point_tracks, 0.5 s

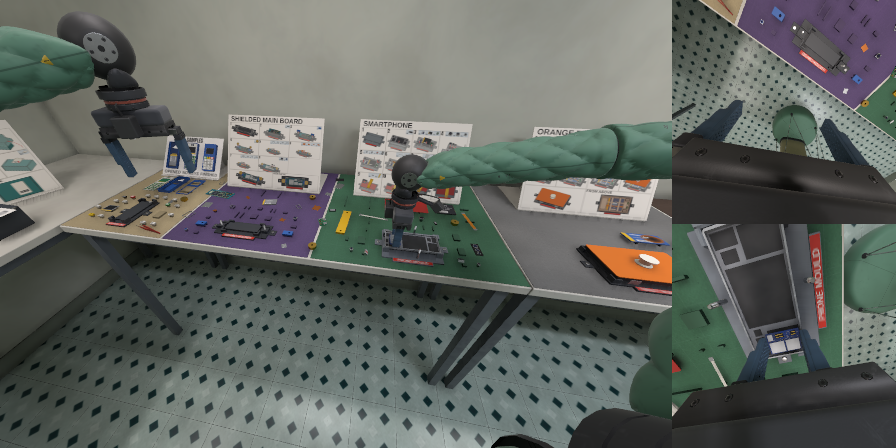R 180 40 674, 0 79 61, -18 60 -78, 43. L -386 -122 493, 0 79 61, 98 -10 14, 110. Base. Camera 486, 0 -79 -62
0: (402.4, 202.7, 0.601)
1: (394.7, 229.8, 0.699)
2: (395.3, 243.5, 0.649)
10: (129.2, 107.3, 0.420)
11: (191.5, 165.6, 0.502)
12: (126.9, 169.7, 0.484)
base: (0.000, 0.000, 0.000)

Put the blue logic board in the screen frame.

0: (401.9, 203.3, 0.602)
1: (394.3, 230.6, 0.699)
2: (394.9, 243.7, 0.652)
